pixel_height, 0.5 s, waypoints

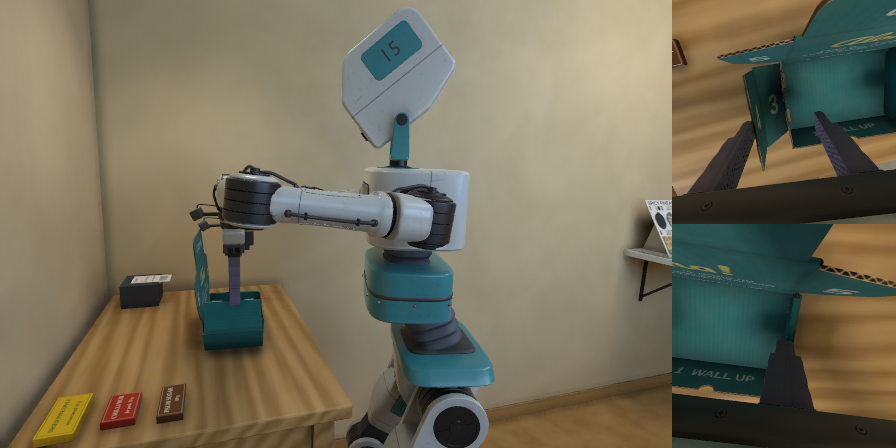R -293 381 1129, -1 100 0, -23 -1 97, 0. L -238 321 923, -1 100 5, -23 -5 97, 77. Base. Camera 468, 0 16 99, 100 -2 0

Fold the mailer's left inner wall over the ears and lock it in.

R233291078500500499500 L233298142500500500499 B500500500
